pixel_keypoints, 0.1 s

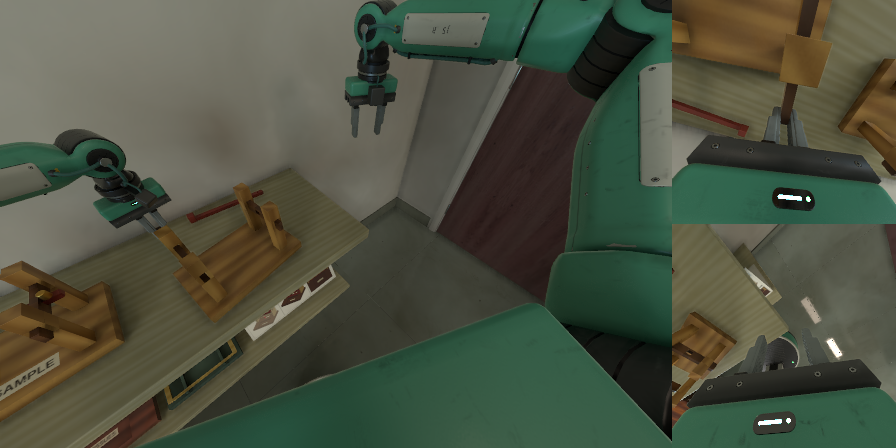R 79 -247 591, 0 67 75, 97 -19 18, 52. L -427 17 547, 0 67 74, -63 58 -52, 11. Base. Camera 546, 0 -67 -74

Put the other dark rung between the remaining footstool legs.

R534281500516361500541357500 L294456487324516494332509484 B500500500
